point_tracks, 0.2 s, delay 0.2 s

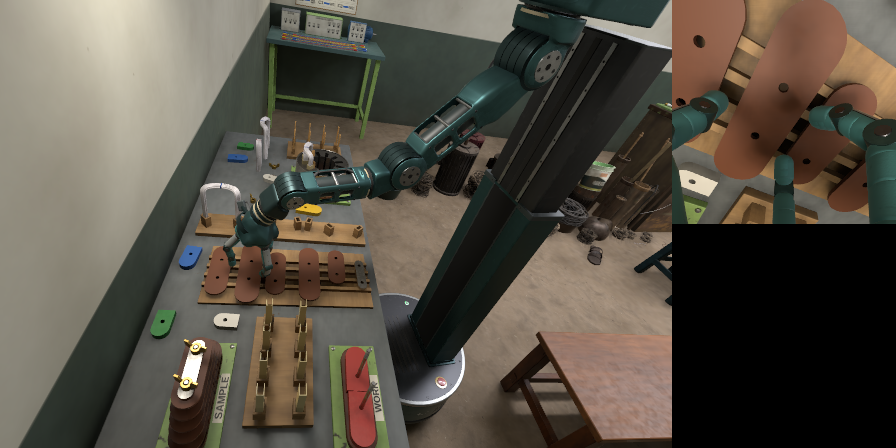R -201 98 850, -15 75 64, 99 7 16, 67, tips 0 -60 153, 28 16 152, -29 16 152. Base. Camera 699, 16 -75 -64
0: (256.3, 226.4, 0.773)
1: (238.5, 260.8, 0.843)
2: (273.6, 262.5, 0.856)
3: (0.000, -0.060, 0.153)
4: (0.028, 0.016, 0.152)
5: (-0.029, 0.016, 0.152)
base: (0.000, 0.000, 0.000)

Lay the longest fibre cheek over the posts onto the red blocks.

0: (256.4, 231.9, 0.784)
1: (238.6, 265.4, 0.854)
2: (273.4, 267.0, 0.868)
4: (0.028, 0.017, 0.152)
5: (-0.029, 0.017, 0.152)
